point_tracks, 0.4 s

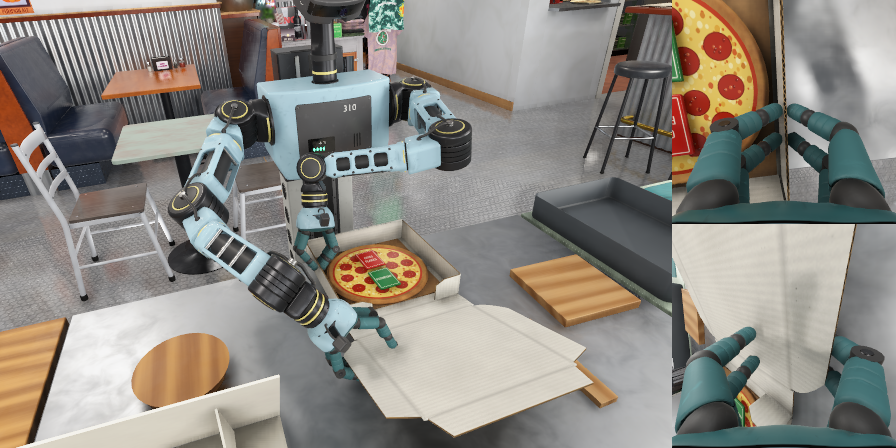R 62 224 753, 69 60 40, -65 76 -2, 58, tips 18 -37 131, 19 37 131, -19 39 131, -19 -37 131. L -45 92 1005, 3 99 15, -96 7 -28, 3, tips 19 10 128, 19 -9 128, -19 -9 128, -19 10 129. Base. Camera 622, -5 -87 -50
0: (322.1, 316.5, 0.705)
1: (385.3, 335.0, 0.753)
2: (356.1, 369.4, 0.752)
3: (0.018, -0.037, 0.131)
4: (0.019, 0.037, 0.131)
5: (-0.019, 0.039, 0.131)
6: (-0.019, -0.037, 0.131)
10: (314.0, 211.2, 0.987)
11: (310.9, 263.1, 1.002)
12: (320.6, 262.2, 1.008)
13: (0.019, 0.010, 0.128)
14: (0.019, -0.009, 0.128)
15: (-0.019, -0.009, 0.128)
16: (-0.019, 0.010, 0.129)
base: (0.000, 0.000, 0.000)

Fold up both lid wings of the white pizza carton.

0: (322.3, 315.7, 0.705)
1: (385.2, 334.6, 0.753)
2: (356.2, 368.6, 0.752)
3: (0.019, -0.036, 0.131)
5: (-0.019, 0.035, 0.131)
10: (313.7, 195.3, 0.964)
11: (304.7, 249.1, 0.975)
12: (325.6, 247.4, 0.989)
13: (0.019, 0.022, 0.130)
14: (0.019, -0.025, 0.130)
15: (-0.019, -0.024, 0.130)
16: (-0.019, 0.022, 0.131)
